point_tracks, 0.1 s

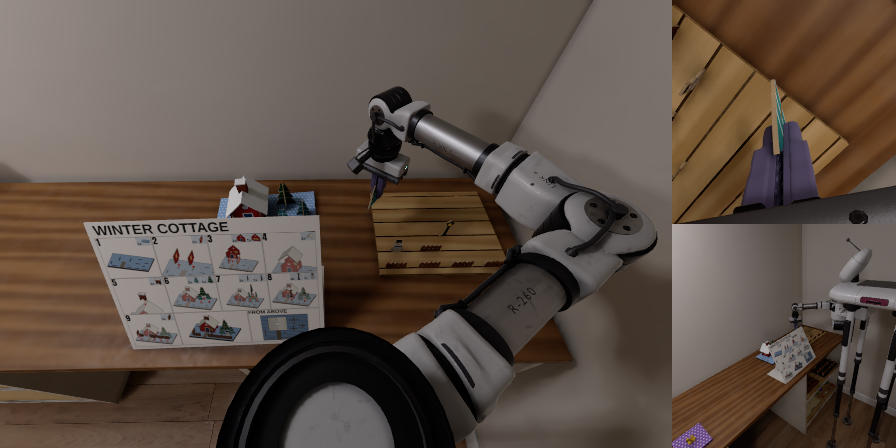R 104 -81 709, 1 61 79, -80 -47 37, 2. Base. Head 0 53. Camera 665, 0 -61 -80
0: (382.3, 152.3, 0.614)
1: (380.1, 192.7, 0.705)
2: (372.5, 189.0, 0.713)
base: (0.000, 0.000, 0.000)
head: (-0.001, 0.920)

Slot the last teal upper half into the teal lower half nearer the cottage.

0: (356.1, 152.3, 0.621)
1: (357.0, 191.7, 0.714)
2: (349.8, 189.2, 0.719)
